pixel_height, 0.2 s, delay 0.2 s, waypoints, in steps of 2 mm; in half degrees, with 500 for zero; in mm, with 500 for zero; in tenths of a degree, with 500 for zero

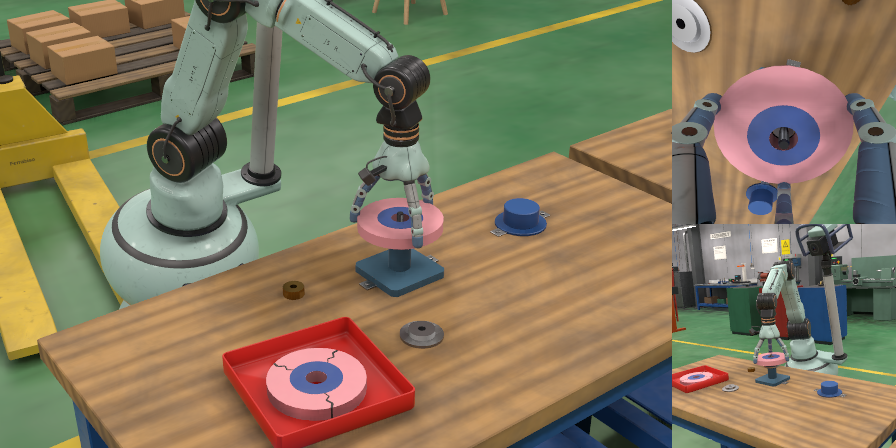R 94 825 1526, 0 100 0, -31 0 95, 142, tips 0 -80 147, 69 40 147, -69 40 147. Base. Camera 1786, -1 48 88, 100 2 0

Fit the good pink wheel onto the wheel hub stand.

R399224474501500500486t500544504i439466498m560465496 B501500500
